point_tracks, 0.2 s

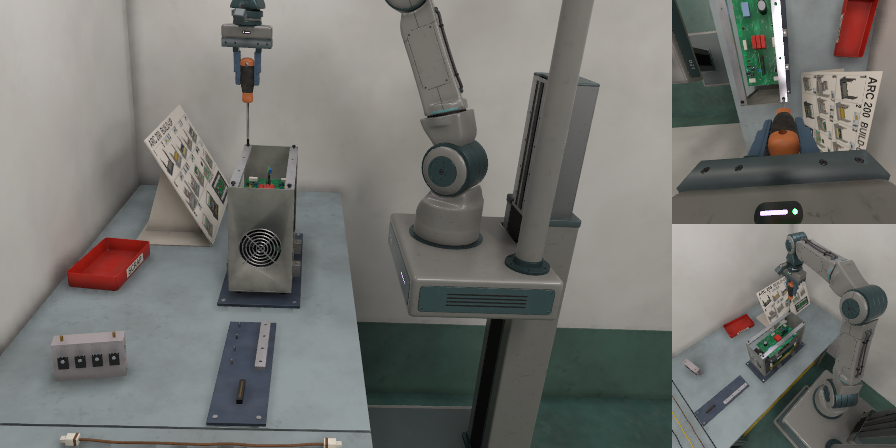R -204 -334 1407, -5 93 37, -100 -3 -6, 31. Base. Camera 639, 6 -92 -38
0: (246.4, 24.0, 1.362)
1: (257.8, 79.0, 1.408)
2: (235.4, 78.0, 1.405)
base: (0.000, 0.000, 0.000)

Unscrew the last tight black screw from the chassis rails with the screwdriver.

0: (246.4, 21.5, 1.359)
1: (255.3, 76.6, 1.405)
2: (237.2, 75.7, 1.403)
